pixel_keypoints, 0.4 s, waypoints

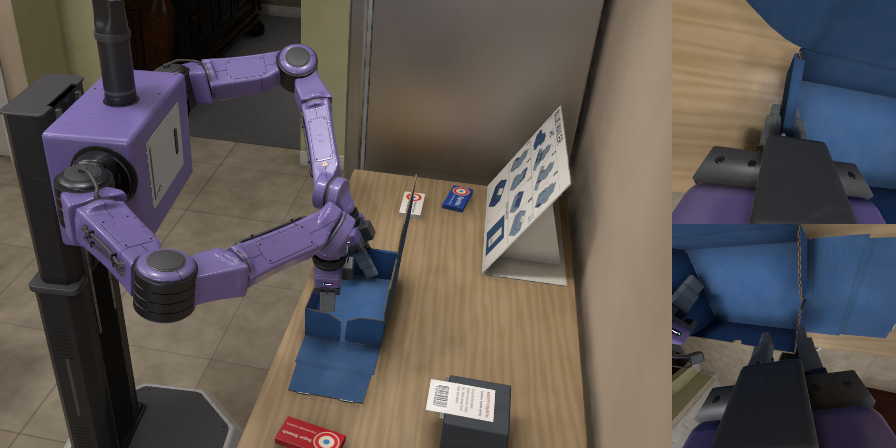R -15 145 1495, -2 66 75, -6 75 -66, 36. L 81 102 1717, 44 81 40, -21 52 -83, 13. Base. Camera 1031, 3 -84 -54

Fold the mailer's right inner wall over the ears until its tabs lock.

R490588454492629454492643471 L511504502534569504535562498 B500500500
